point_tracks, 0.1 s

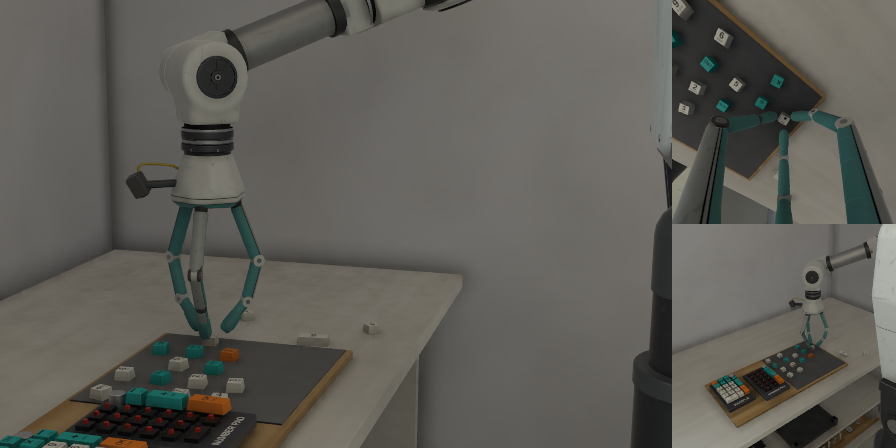R -149 118 1255, -1 98 19, 13 -19 97, 26, tips 0 -19 200, 17 10 199, -17 10 200. Base. Camera 399, 1 -98 -20
0: (207.5, 222.8, 1.232)
1: (203.9, 328.4, 1.233)
2: (213.4, 317.5, 1.277)
3: (0.000, -0.019, 0.200)
4: (0.017, 0.010, 0.199)
5: (-0.017, 0.010, 0.200)
base: (0.000, 0.000, 0.000)

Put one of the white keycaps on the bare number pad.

0: (207.6, 231.2, 1.232)
1: (204.2, 336.7, 1.234)
2: (213.6, 325.2, 1.279)
4: (0.016, 0.010, 0.199)
5: (-0.017, 0.009, 0.200)
